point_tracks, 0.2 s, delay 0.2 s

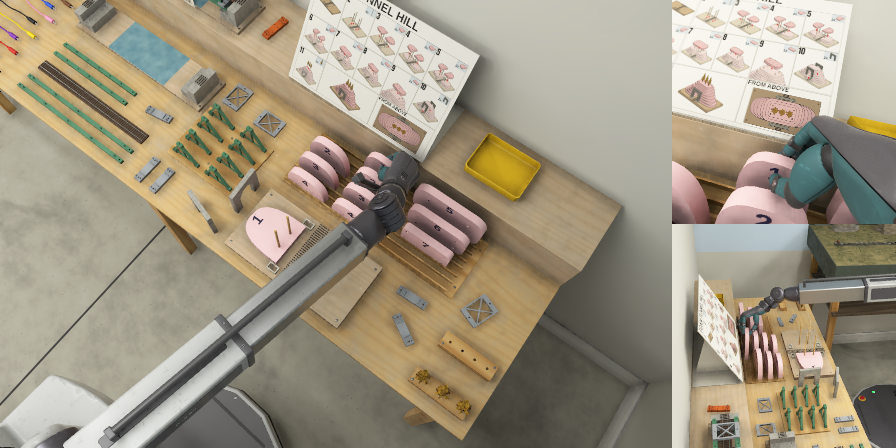R 128 -148 1429, -23 -16 96, 68 -73 4, 15, tips 15 31 122, 21 61 122, 4 61 122, -13 61 119, -28 61 108. Base. Camera 1386, 0 -36 -93
0: (403.4, 166.4, 1.314)
1: (382.1, 168.2, 1.429)
2: (391.5, 158.1, 1.430)
3: (0.015, 0.031, 0.122)
4: (0.021, 0.061, 0.122)
5: (0.004, 0.061, 0.122)
6: (-0.013, 0.061, 0.119)
7: (-0.028, 0.061, 0.108)
base: (0.000, 0.000, 0.000)

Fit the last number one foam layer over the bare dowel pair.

0: (405.3, 158.5, 1.276)
1: (385.2, 158.8, 1.391)
2: (391.0, 152.6, 1.392)
3: (0.016, 0.040, 0.119)
4: (0.021, 0.056, 0.121)
5: (0.004, 0.061, 0.121)
6: (-0.013, 0.062, 0.119)
7: (-0.027, 0.060, 0.108)
